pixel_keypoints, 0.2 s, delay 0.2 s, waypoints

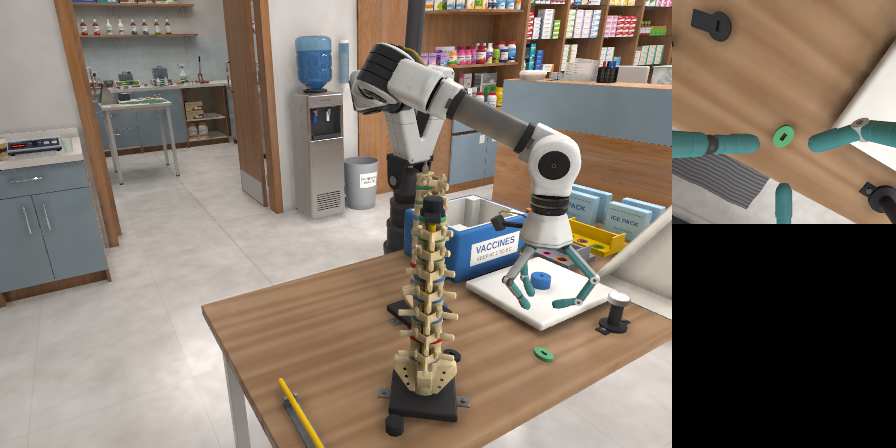R 376 168 857, 5 94 34, 86 -21 46, 48, tips 0 -30 168, 26 15 167, -26 15 167. Base. Camera 566, -3 -93 -36

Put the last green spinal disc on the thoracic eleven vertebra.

R706549502686645500711628504t500500500i500500500m500500500 B500500500
